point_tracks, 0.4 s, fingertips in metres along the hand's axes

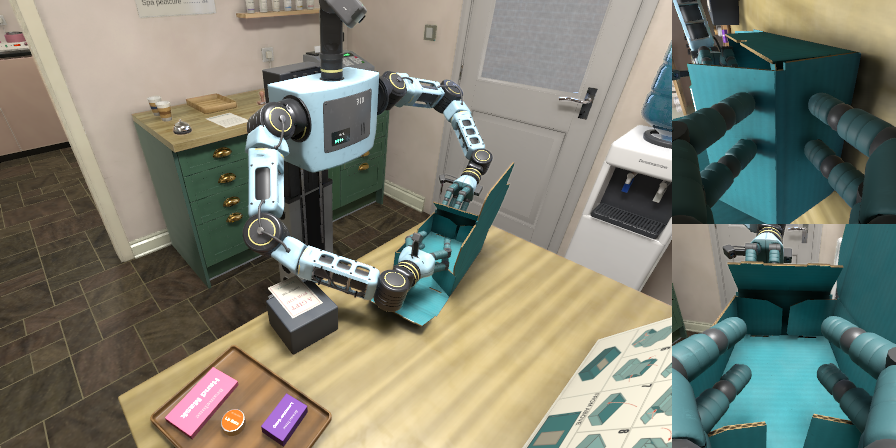R 249 54 947, 59 -40 70, 81 29 -52, 47, tips 18 -32 131, 19 32 131, -19 32 131, -19 -32 131. L 345 -36 1114, -55 74 -39, 24 59 77, 34, tips 19 23 131, 19 -26 131, -19 -28 131, -19 23 131. Base. Camera 663, -1 -83 -55
0: (411.3, 266.8, 0.863)
1: (420.2, 239.9, 0.964)
2: (445.0, 248.3, 0.929)
3 thumb: (0.018, -0.032, 0.131)
4 index: (0.019, 0.032, 0.131)
5 middle: (-0.019, 0.032, 0.131)
6 ring: (-0.019, -0.032, 0.131)
10: (466.0, 183.0, 1.161)
11: (449.7, 216.2, 1.134)
12: (449.7, 205.3, 1.093)
13 thumb: (0.019, 0.023, 0.131)
14 index: (0.019, -0.026, 0.131)
15 middle: (-0.019, -0.028, 0.131)
16 ring: (-0.019, 0.023, 0.131)
base: (0.000, 0.000, 0.000)

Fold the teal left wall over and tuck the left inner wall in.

0: (410.0, 270.0, 0.869)
1: (419.2, 242.0, 0.969)
2: (444.0, 250.3, 0.933)
3 thumb: (0.018, -0.031, 0.131)
5 middle: (-0.019, 0.031, 0.131)
6 ring: (-0.019, -0.034, 0.132)
10: (462.8, 179.1, 1.112)
11: (448.3, 217.8, 1.124)
12: (445.4, 211.6, 1.075)
13 thumb: (0.019, 0.027, 0.131)
14 index: (0.019, -0.027, 0.131)
15 middle: (-0.019, -0.027, 0.131)
16 ring: (-0.019, 0.027, 0.131)
